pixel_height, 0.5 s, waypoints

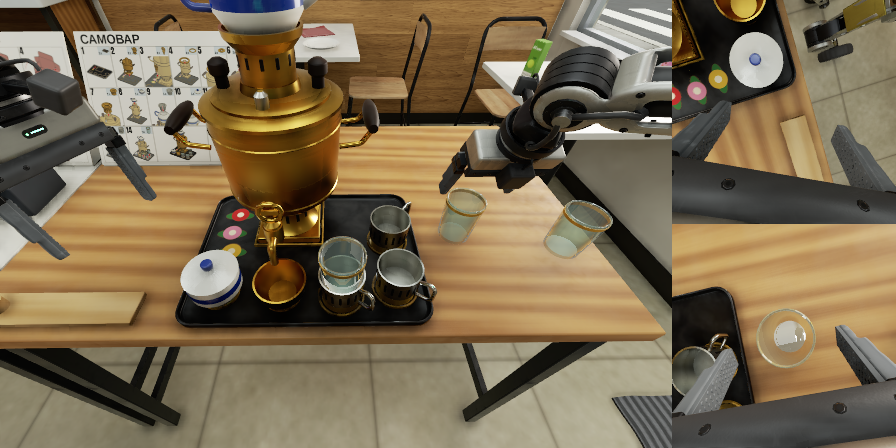R 236 307 386, 0 91 42, 100 0 2, 98. L -277 245 248, 22 97 -13, -49 0 -87, 100. Base. Head 0 46. Camera 441, 0 72 69, 100 0 0

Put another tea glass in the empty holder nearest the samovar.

R464203082500500501500 L103216196 B500500500
